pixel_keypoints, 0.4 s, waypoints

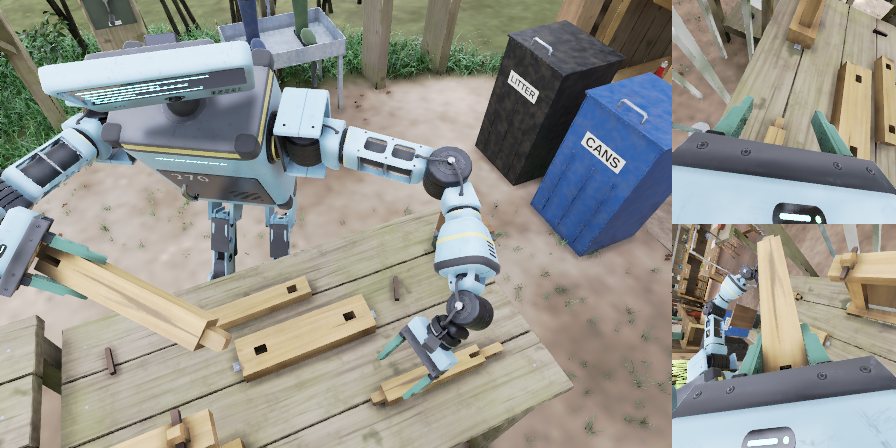R -363 76 614, 80 41 45, -41 91 -9, 45. L 126 314 874, -65 70 30, -49 -69 54, 82. Base. Camera 1071, -1 -63 -78

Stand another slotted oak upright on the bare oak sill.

R160527500262549498245599499 L637663585591675609614735611 B500500500
